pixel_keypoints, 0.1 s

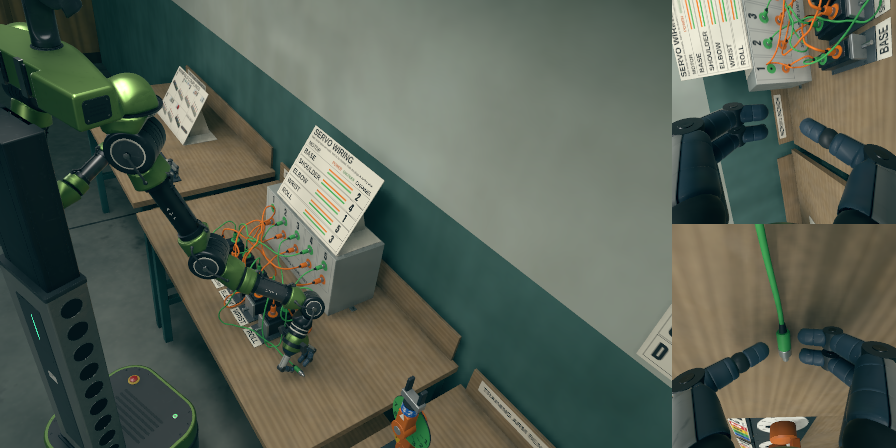R -124 462 1626, 1 84 54, 71 -38 59, 28, tips 0 -24 129, 12 22 131, -12 22 130. L -590 -161 1864, 83 35 43, -54 69 48, 31, tips 0 24 129, 12 -23 131, -12 -23 130. Base. Camera 1359, 11 -80 -59

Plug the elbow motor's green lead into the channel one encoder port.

R459677506454724504467709507t500500499i500500500m500500500 L308414500t500500500i500500500m500499501 B500500500
